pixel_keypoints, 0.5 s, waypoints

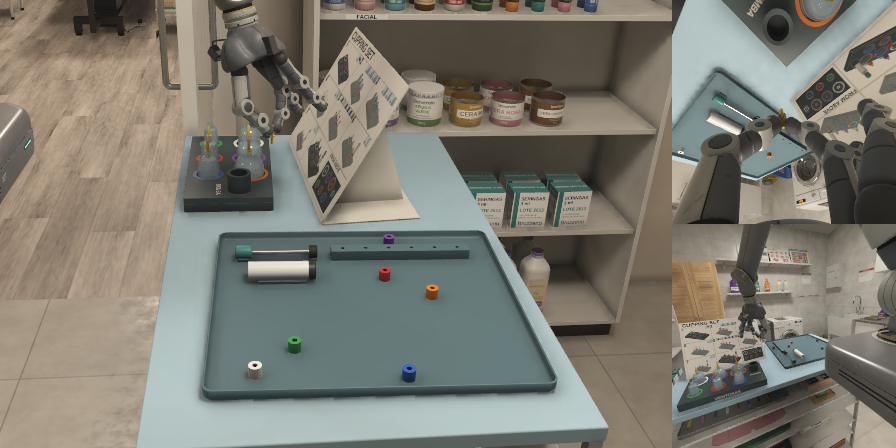R -117 -183 1455, 25 91 33, 65 -41 64, 1, tips 0 -14 175, 30 97 176, 0 10 178, -30 103 173. Base. Camera 703, 3 -89 -46

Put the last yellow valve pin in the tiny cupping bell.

R377230610392320609398316606t500506497i500500500m500488495r500505497 B500500500
